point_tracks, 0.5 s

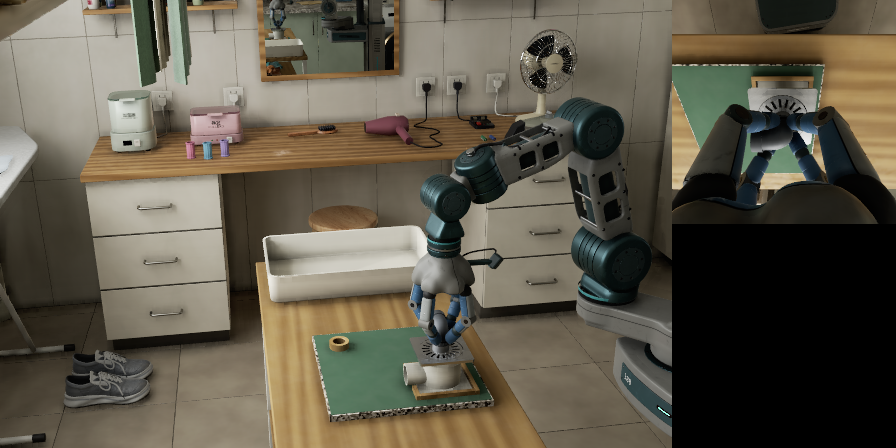R 194 198 1524, 2 93 36, -61 30 -74, 21, tips 0 -20 156, 18 0 157, 0 19 157, -22 0 156. Base. Camera 1675, -3 -93 -36
0: (442.3, 271.1, 1.481)
1: (446.4, 326.5, 1.539)
2: (435.0, 335.1, 1.509)
3: (0.000, -0.020, 0.156)
4: (0.018, 0.000, 0.157)
5: (0.000, 0.019, 0.157)
6: (-0.022, 0.000, 0.156)
base: (0.000, 0.000, 0.000)

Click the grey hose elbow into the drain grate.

0: (442.2, 279.3, 1.489)
1: (444.2, 335.7, 1.541)
2: (437.1, 341.2, 1.522)
3: (0.000, -0.002, 0.146)
4: (-0.013, 0.000, 0.136)
5: (0.001, -0.011, 0.136)
6: (0.008, 0.000, 0.138)
